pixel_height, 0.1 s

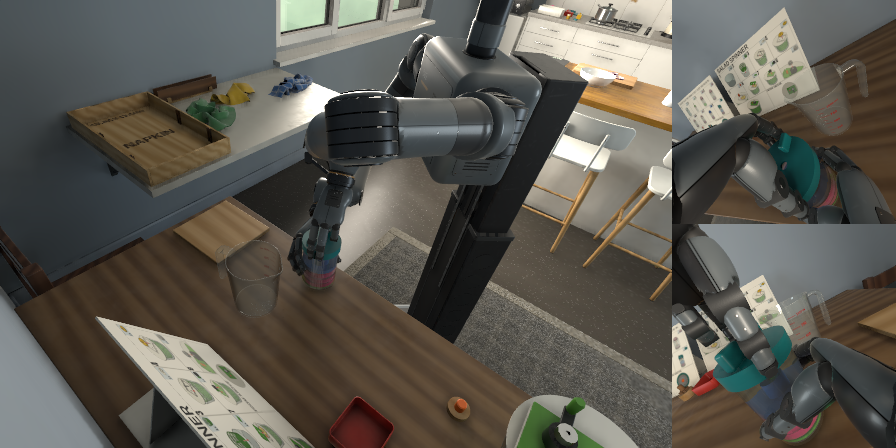R 25 688 642, 40 43 -81, -90 0 -44, 79, tips 16 -2 125, 28 94 125, 6 95 125, -17 93 121. L 26 607 639, 0 100 0, 23 0 97, 85, tips 17 4 124, 28 -97 125, 6 -98 125, -14 -43 56. Base. Camera 747, 6 65 75, 100 -10 0

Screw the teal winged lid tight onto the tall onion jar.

R318261059499497500485t498538499i498473498m500485499r502493500 L321239140500502500486t499486501i500506500m500506500r500500500 B500500500
